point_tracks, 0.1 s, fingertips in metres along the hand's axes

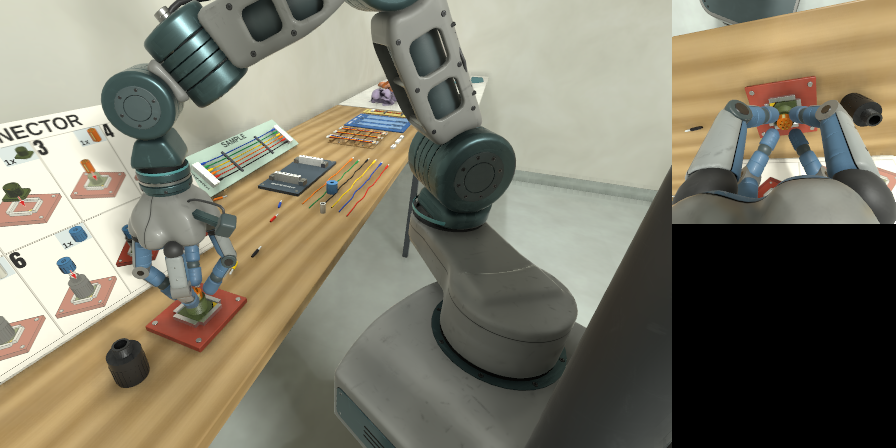R -209 91 522, -1 86 51, -97 11 -21, 26, tips 0 -23 157, 23 0 158, 0 23 158, -22 0 157. Base. Camera 405, 1 -86 -51
0: (173.6, 213.2, 0.461)
1: (207.9, 283.0, 0.527)
2: (174.4, 287.6, 0.517)
3 thumb: (0.000, -0.023, 0.157)
4 index: (0.023, 0.000, 0.158)
5 middle: (0.000, 0.023, 0.158)
6 ring: (-0.022, 0.000, 0.157)
base: (0.000, 0.000, 0.000)

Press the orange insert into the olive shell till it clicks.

0: (172.5, 209.5, 0.457)
1: (207.6, 280.3, 0.523)
2: (173.3, 284.9, 0.513)
5 middle: (0.000, 0.022, 0.157)
6 ring: (-0.023, 0.000, 0.157)
